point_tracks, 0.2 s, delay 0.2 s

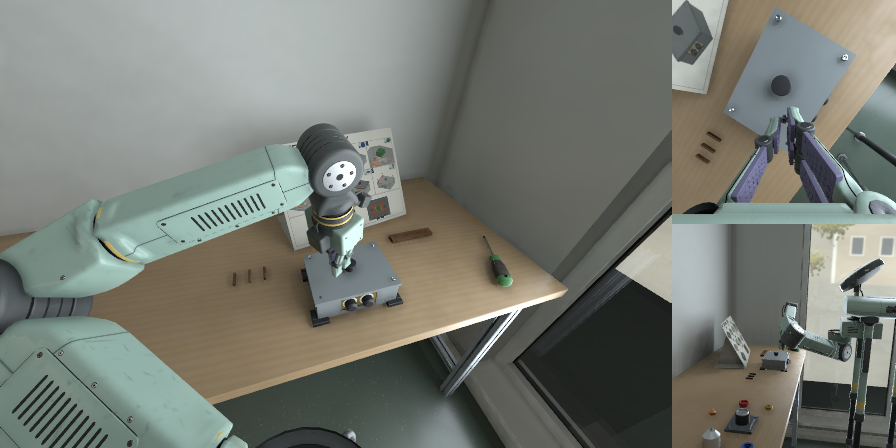R 3 78 482, 5 64 77, 73 51 -47, 8. Base. Head -16 37. Camera 491, 0 -79 -61
0: (333.3, 223.9, 0.390)
1: (331.6, 257.3, 0.489)
2: (341.5, 265.2, 0.476)
base: (0.000, 0.000, 0.000)
head: (-0.272, 0.652)

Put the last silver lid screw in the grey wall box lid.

0: (312.3, 239.6, 0.396)
1: (312.6, 281.8, 0.475)
2: (319.4, 287.5, 0.464)
head: (-0.271, 0.652)
